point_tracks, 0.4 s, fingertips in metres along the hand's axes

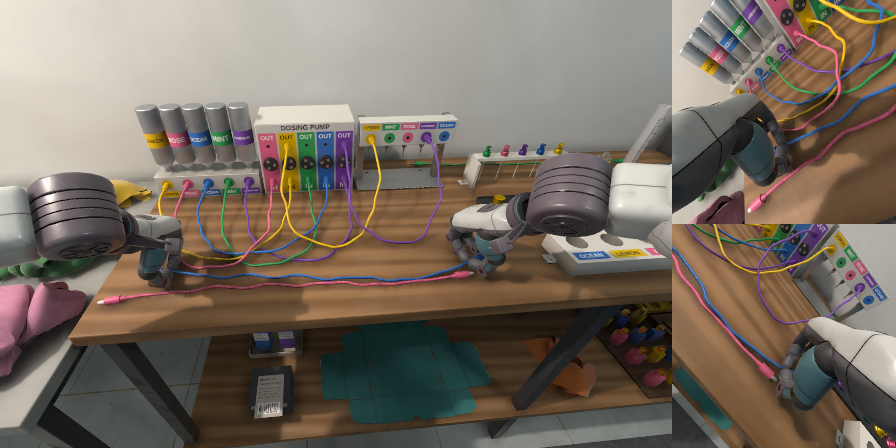R 268 79 613, 16 76 63, -38 -54 75, 0, tips 24 48 133, 28 68 135, 9 54 90. L -321 96 588, -15 78 60, 7 62 -78, 0, tips 25 -48 134, 28 -68 136, 8 -54 90. Base. Head -5 38. Camera 1247, 0 -79 -62
0: (477.4, 215.9, 0.538)
1: (473.2, 266.0, 0.605)
2: (466.1, 259.7, 0.620)
3 thumb: (0.024, 0.048, 0.133)
4 index: (0.028, 0.068, 0.135)
5 middle: (0.009, 0.054, 0.090)
10: (154.1, 224.0, 0.515)
11: (164.9, 277.0, 0.580)
12: (168.6, 269.2, 0.596)
13 thumb: (0.025, -0.048, 0.134)
14 index: (0.028, -0.068, 0.136)
15 middle: (0.008, -0.054, 0.090)
base: (0.000, 0.000, 0.000)
head: (-0.080, 0.666)

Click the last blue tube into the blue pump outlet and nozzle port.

0: (488.4, 184.9, 0.496)
1: (481.1, 240.7, 0.568)
2: (472.7, 234.6, 0.582)
3 thumb: (0.025, 0.052, 0.131)
4 index: (0.028, 0.065, 0.134)
5 middle: (0.009, 0.054, 0.088)
10: (153.2, 192.4, 0.475)
11: (163.4, 252.5, 0.540)
12: (168.9, 244.9, 0.556)
13 thumb: (0.025, -0.053, 0.132)
14 index: (0.028, -0.064, 0.135)
15 middle: (0.008, -0.054, 0.088)
head: (-0.079, 0.666)
